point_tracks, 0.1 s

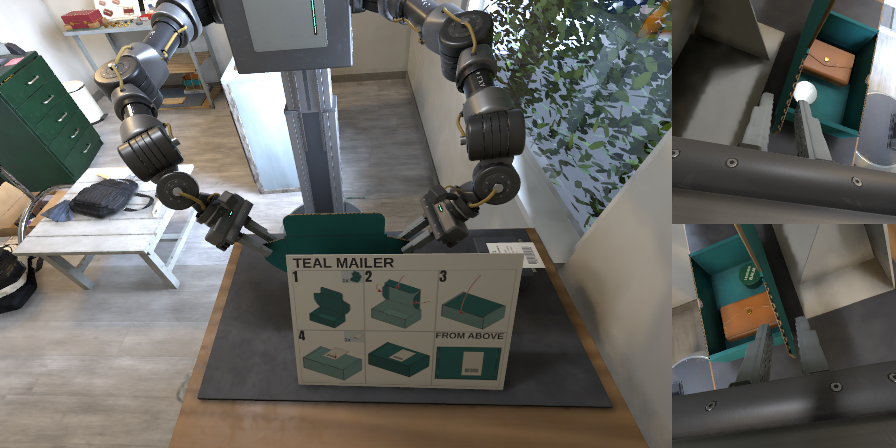R -150 46 684, 73 54 41, -17 74 -65, 25. L 151 40 660, -64 57 52, -10 -73 67, 23. Base. Camera 731, -7 -67 -74
0: (218.8, 214.2, 0.635)
1: (270.2, 236.2, 0.699)
2: (263.8, 252.1, 0.670)
10: (452.6, 208.3, 0.597)
11: (403.1, 234.0, 0.674)
12: (408.2, 249.6, 0.645)
base: (0.000, 0.000, 0.000)

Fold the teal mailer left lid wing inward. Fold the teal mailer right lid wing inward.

0: (218.9, 214.3, 0.635)
1: (270.1, 236.9, 0.698)
2: (264.1, 251.7, 0.671)
10: (452.6, 208.4, 0.597)
11: (403.3, 234.7, 0.673)
12: (408.1, 249.1, 0.646)
